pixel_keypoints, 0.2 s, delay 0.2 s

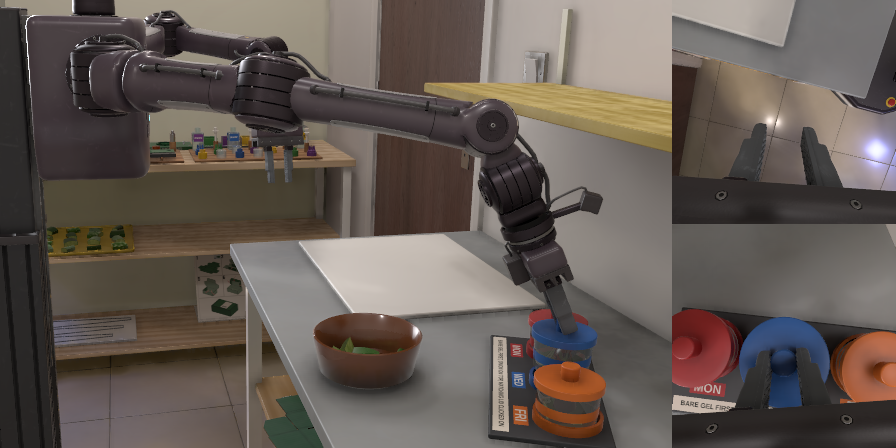R 310 130 1059, 40 89 23, 0 25 -97, 22. L -129 -107 1800, 5 100 8, -91 8 -42, 31. Base. Camera 490, 2 -97 -25

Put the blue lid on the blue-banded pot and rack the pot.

R694543503721651499728665508 L440352500433431500454429500 B500500500
